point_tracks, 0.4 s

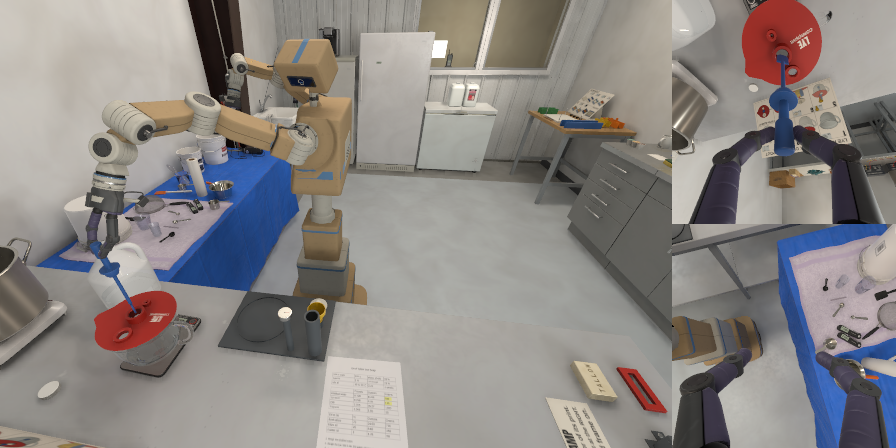R -530 -486 1418, -16 96 22, -89 -24 38, 75, tips 0 -46 146, 0 45 147. L -552 61 653, -24 96 11, 87 26 -41, 15, tips 0 16 145, 0 -15 146. Base. Camera 807, -1 -83 -56
0: (232.2, 102.0, 1.391)
1: (237.4, 128.1, 1.400)
2: (223.4, 126.1, 1.436)
3: (0.000, -0.046, 0.146)
4: (0.000, 0.045, 0.147)
10: (105.9, 198.9, 0.640)
11: (102.2, 251.4, 0.646)
12: (94.3, 246.9, 0.660)
13: (0.000, 0.016, 0.145)
14: (0.000, -0.015, 0.146)
base: (0.000, 0.000, 0.000)

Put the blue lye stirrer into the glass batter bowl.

0: (232.2, 102.0, 1.390)
1: (237.3, 128.1, 1.399)
2: (223.4, 126.1, 1.435)
10: (108.1, 202.9, 0.645)
11: (102.7, 253.9, 0.655)
12: (98.1, 251.2, 0.663)
13: (0.000, -0.003, 0.137)
14: (0.000, 0.013, 0.131)
